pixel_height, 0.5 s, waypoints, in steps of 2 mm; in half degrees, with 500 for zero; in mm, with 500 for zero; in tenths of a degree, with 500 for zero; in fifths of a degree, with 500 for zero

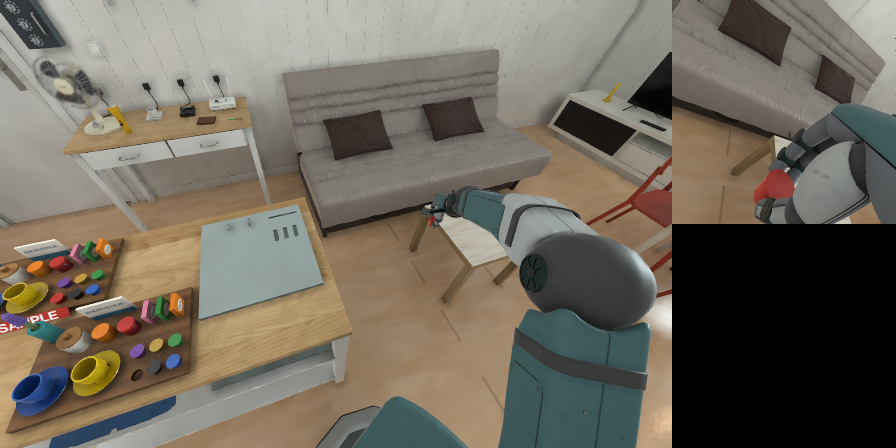R 324 615 555, 1 100 4, 20 -4 98, 22, tips 15 28 125, 21 65 126, 4 65 126. Base. Head 46 49. Camera 1548, 0 75 66, 100 0 0

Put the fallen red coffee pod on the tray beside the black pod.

R433219466500501499486t500505499i500498499m500498499 B500500662 E496500
